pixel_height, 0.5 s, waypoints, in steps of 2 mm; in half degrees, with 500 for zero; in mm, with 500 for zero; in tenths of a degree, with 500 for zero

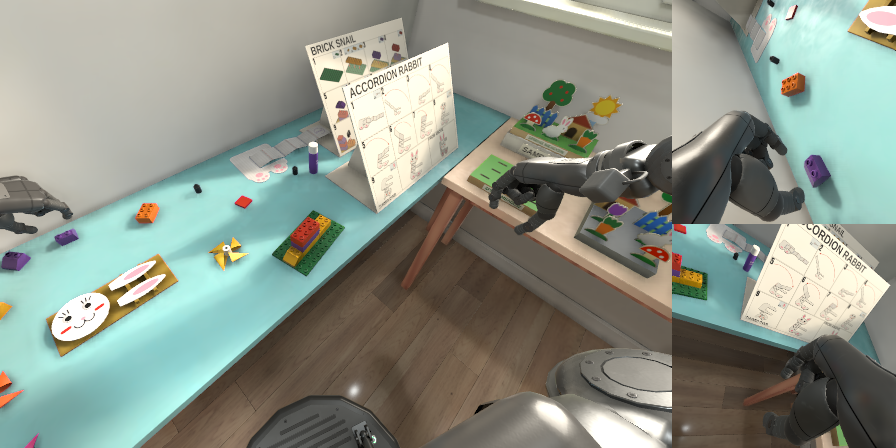R 314 338 304, 0 100 -1, -39 0 92, 28, tips 15 17 124, 15 76 125, 6 44 74, -10 40 66, -21 39 60. L -567 469 353, -23 94 25, -75 0 -67, 27, tips 15 -17 124, 15 -76 126, 6 -43 74, -10 -40 66, -21 -39 60. Base. Camera 1271, 4 78 62, 100 -6 0

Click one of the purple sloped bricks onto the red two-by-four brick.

R507213467500500500500t500500500i500501500m500500500r500500500l500500500 L064233380t499500501i500500500m500500499r500500500l500500500 B500500500
